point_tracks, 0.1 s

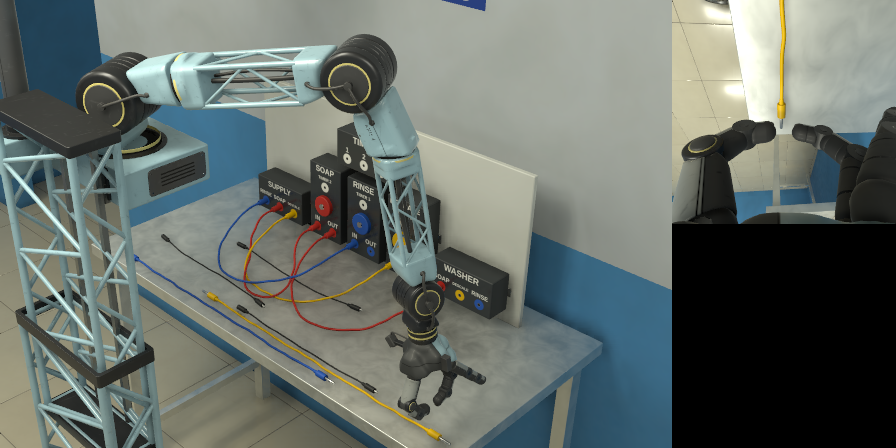R 200 384 2015, 14 89 43, 73 -39 57, 19, tips 0 -22 158, 30 125 157, 0 20 160, -30 125 157. Camera 1382, 0 -88 -48
0: (425.0, 359.1, 1.962)
1: (424.4, 411.3, 2.004)
2: (436.8, 402.0, 2.026)
3: (0.000, -0.022, 0.158)
4: (0.030, 0.125, 0.157)
5: (0.000, 0.020, 0.160)
6: (-0.030, 0.125, 0.157)

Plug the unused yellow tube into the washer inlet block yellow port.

0: (424.3, 362.5, 1.968)
1: (423.8, 414.4, 2.009)
2: (436.2, 405.1, 2.031)
5: (0.000, 0.021, 0.160)
